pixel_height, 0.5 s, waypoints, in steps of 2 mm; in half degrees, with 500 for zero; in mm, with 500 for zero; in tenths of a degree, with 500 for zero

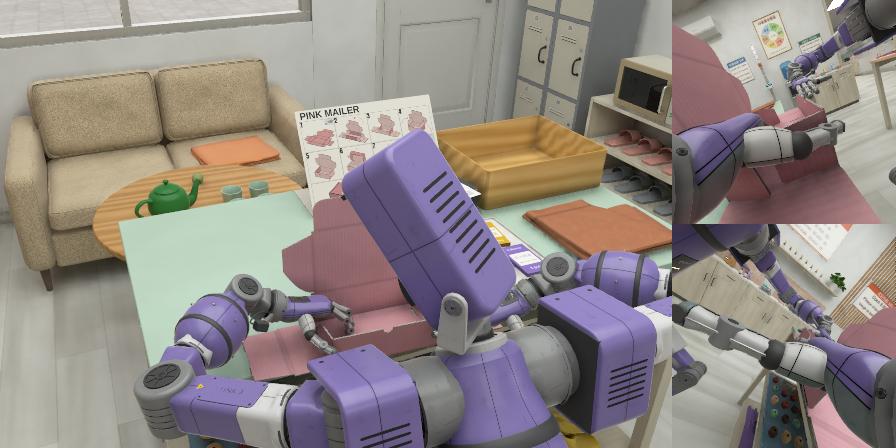R 279 851 1014, -33 94 -8, -91 -34 -22, 96, tips 122 1 31, 26 143 98, 4 151 104, -17 143 100. L -10 854 1047, 46 89 -5, -82 41 -40, 36, tips 101 -30 83, 21 -80 126, 2 -82 124, -14 -90 127. Base. Camera 1679, 0 48 88, 100 1 0

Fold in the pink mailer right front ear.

R523343412499500500500t501500501i500501498m500500500r500500500 L334346406495501502485t499498500i500500500m506506504r500506501 B500500500
